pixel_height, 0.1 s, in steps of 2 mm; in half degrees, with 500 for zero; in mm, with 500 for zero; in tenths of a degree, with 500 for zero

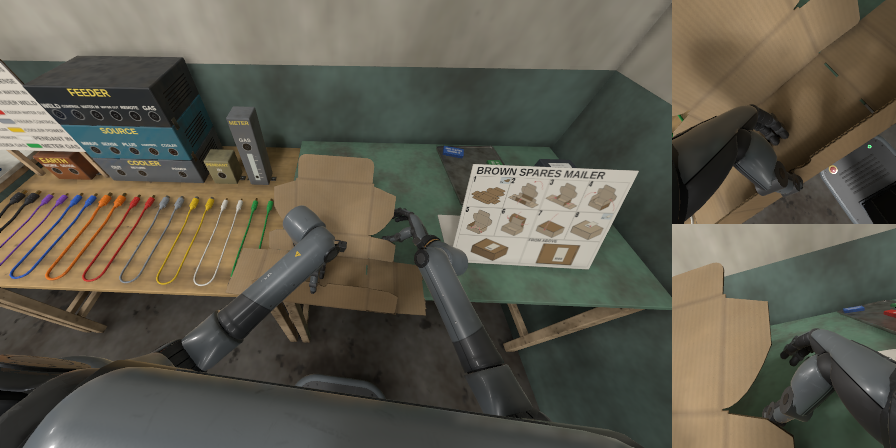R 172 625 468, -71 59 39, 35 -19 92, 74, tips 17 1 123, 28 92 124, 6 92 124, -17 92 121. L -57 643 289, -7 81 -58, -10 -58 -80, 59, tips 17 -9 124, 27 -84 125, 6 -85 125, -16 -85 121. Base. Camera 1462, 0 80 61, 100 0 0

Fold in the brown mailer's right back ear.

R387232416496494506493t500507500i500496500m500498500r500495500 L314283402496499502509t500496500i502480498m500494501r500500500 B500500500
